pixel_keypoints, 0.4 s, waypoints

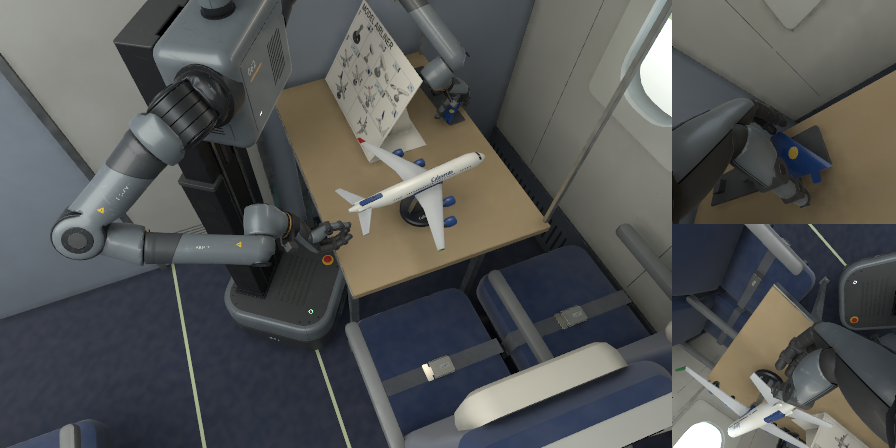R 23 16 1121, 93 -29 22, 1 62 78, 16, tips 16 31 123, 25 64 124, 6 63 125, -13 40 66. L 374 -377 1492, -2 44 90, -82 51 -27, 92, tips 16 8 123, 29 -101 125, 6 -101 124, -13 -40 67. Base. Camera 1939, -6 -55 -84

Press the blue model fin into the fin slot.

R462530500508501497508516503t500499500i500499500m500501499r500500500 L623286500603335502623317498t500488500i499510500m500510500r500500500 B500500500
